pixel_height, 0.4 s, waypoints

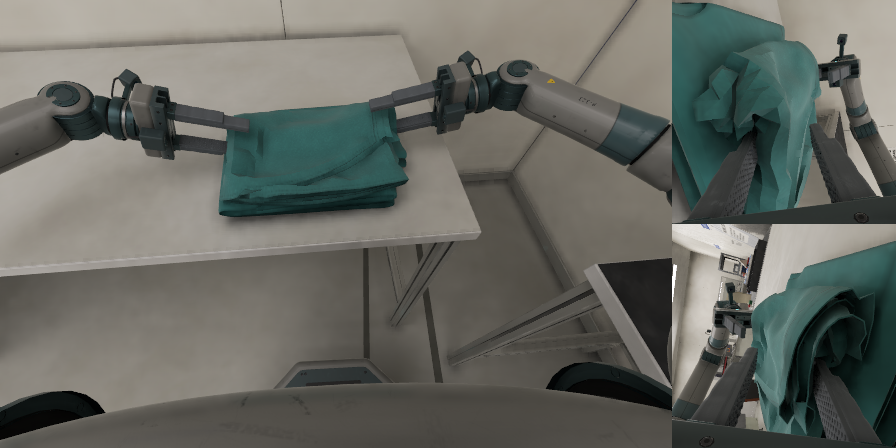R 83 392 503, -97 22 -8, 21 97 12, 57. L -179 391 443, 94 31 12, 32 -95 -6, 56. Base. Head -3 57. Camera 493, 0 84 54, 100 0 0

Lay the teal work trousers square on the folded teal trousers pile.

R381130086494502499500 L240137102500500500501 E499500
